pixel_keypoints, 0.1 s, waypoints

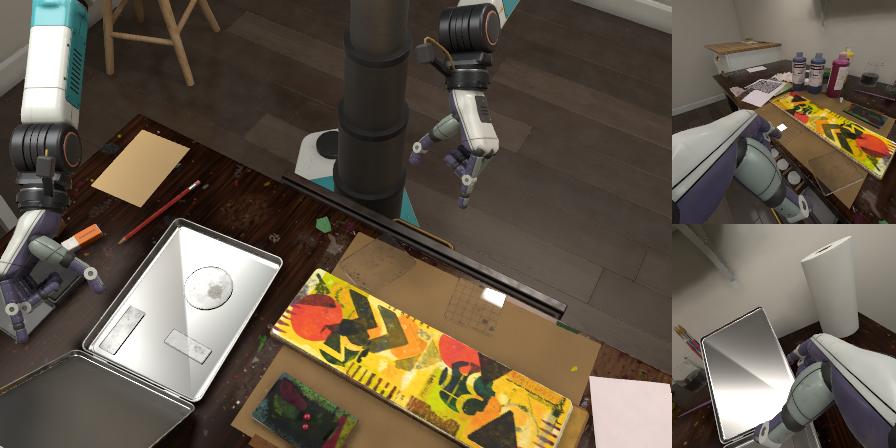R -361 113 868, 58 81 1, -79 57 -23, 63, tips 15 -9 122, 15 102 119, 6 36 86, -9 32 78, -18 32 70. L 156 -66 997, -47 74 48, -60 -66 45, 58, tips 15 5 122, 16 -99 120, 6 -37 87, -8 -31 78, -19 -32 70. Camera 896, 0 -58 -81

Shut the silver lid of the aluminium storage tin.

R155522493235608484173666487t500498500i500501499m500499499r500499499l501500500 L648335500585409500620458500t500500500i500500500m500500500r500500500l501500499
